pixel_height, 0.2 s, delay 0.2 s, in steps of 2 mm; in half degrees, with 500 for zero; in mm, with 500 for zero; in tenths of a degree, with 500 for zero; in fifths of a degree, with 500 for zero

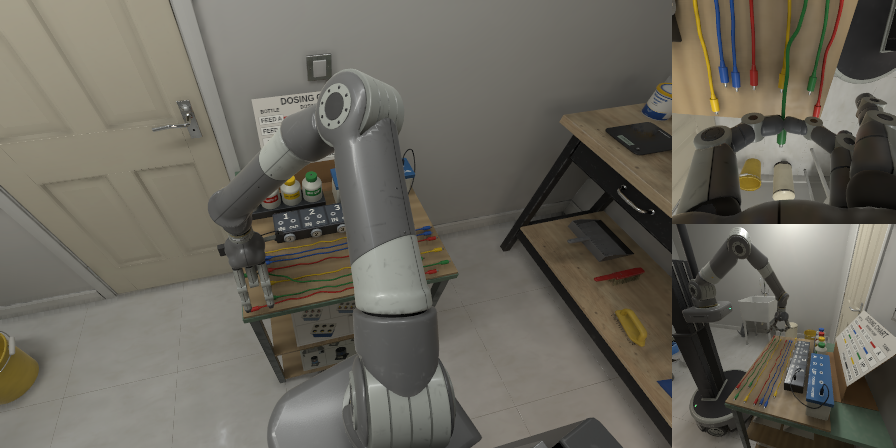R -235 818 489, 0 100 -5, 29 -4 -96, 0, tips 0 -13 158, 30 101 174, 0 9 159, -30 95 177. Base. Head -28 50. Camera 1666, 0 77 64, 100 0 0

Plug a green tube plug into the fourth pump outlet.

R283243452517480459500t500513492i500500500m500479487r500500500 B500500500
